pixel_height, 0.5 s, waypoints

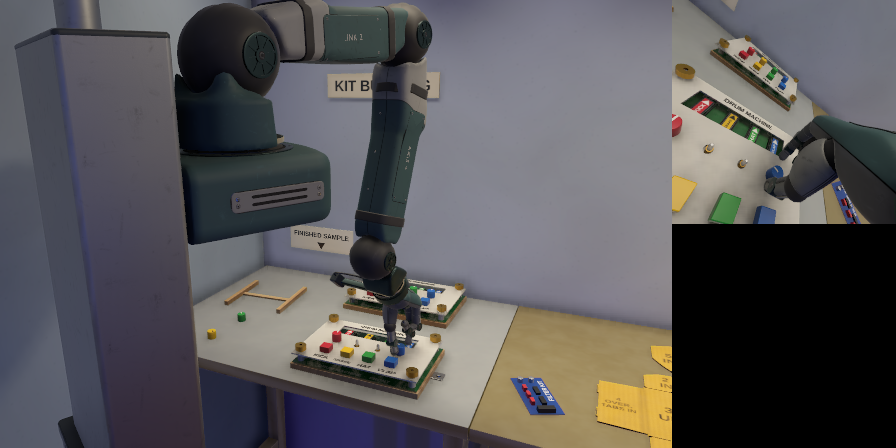R 120 495 954, 0 100 0, 66 0 75, 19, tips 15 23 125, 15 70 125, 6 43 74. Base. Camera 550, 0 26 97, 100 1 0

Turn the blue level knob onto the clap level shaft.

R398340056500498500498t500501500i500500500m500500500
